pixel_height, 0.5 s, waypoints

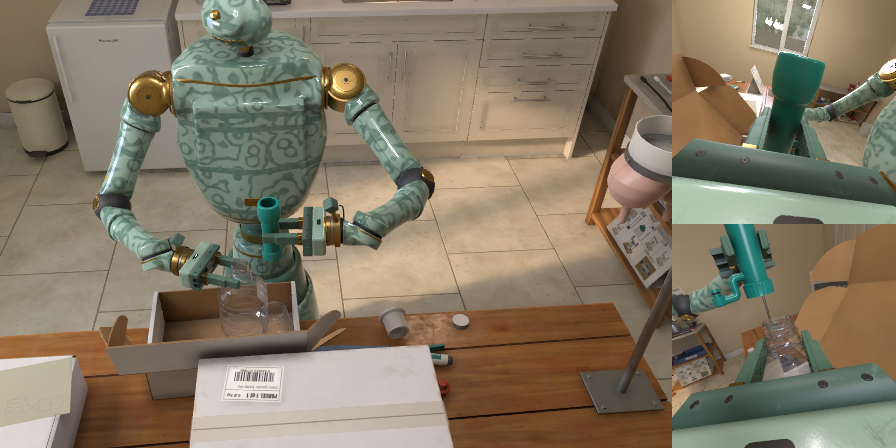R -202 1004 1066, 95 0 -31, -31 0 -95, 47. L -132 879 1068, -100 2 -1, -1 1 100, 35. Base. Camera 1285, 1 63 78, 100 -1 0

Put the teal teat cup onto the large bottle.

R239274281500500500483 L238236391500500501485 B500500499
